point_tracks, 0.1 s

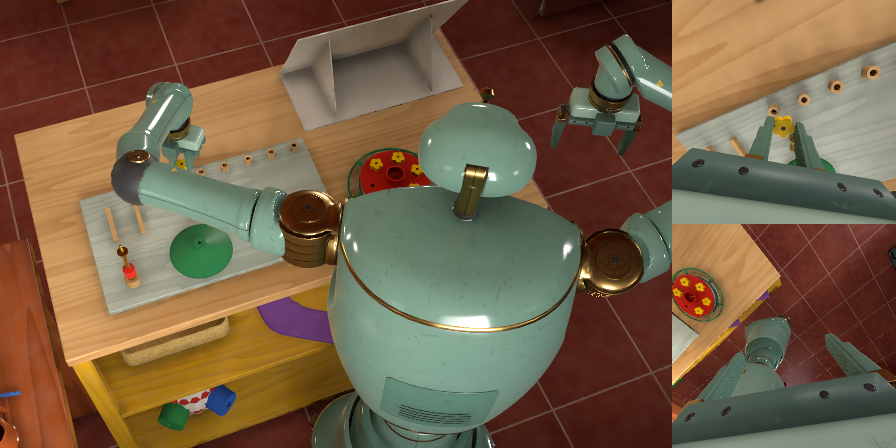R 458 -146 1562, -2 54 84, 99 11 -5, 110. L -339 -134 1894, -4 52 85, 96 24 -11, 28. Camera 2393, 2 -54 -84
0: (606.0, 98.8, 1.461)
1: (551.4, 138.9, 1.566)
2: (623.7, 146.6, 1.558)
10: (174.0, 128.5, 1.792)
11: (190.9, 164.8, 1.891)
12: (170.5, 159.7, 1.897)

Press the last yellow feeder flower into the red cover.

0: (606.1, 98.8, 1.461)
1: (551.5, 138.8, 1.566)
2: (623.7, 146.6, 1.559)
10: (197.5, 126.6, 1.784)
11: (207.4, 161.8, 1.885)
12: (198.7, 159.7, 1.887)
